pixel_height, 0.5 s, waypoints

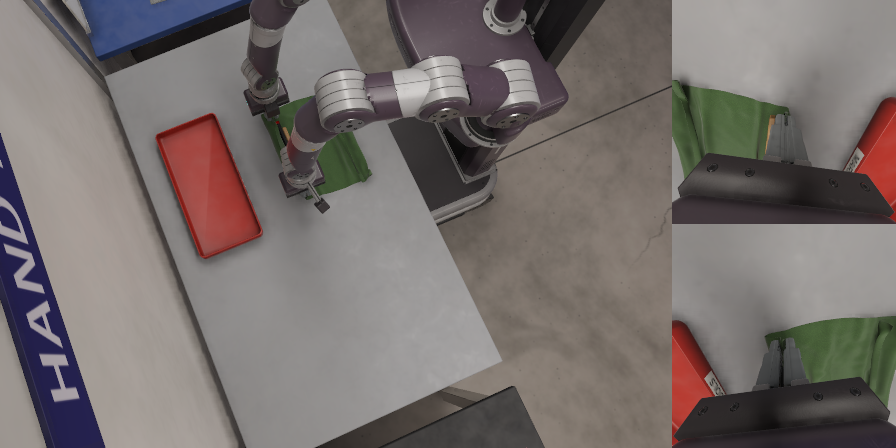R -179 1429 605, -1 100 0, 92 1 38, 8. L -92 1427 404, 0 100 0, -92 0 -38, 2. Base. Camera 1462, -1 98 22, 100 1 0

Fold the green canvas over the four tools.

R271112031500500500510 L305189033500499500513 B500500500
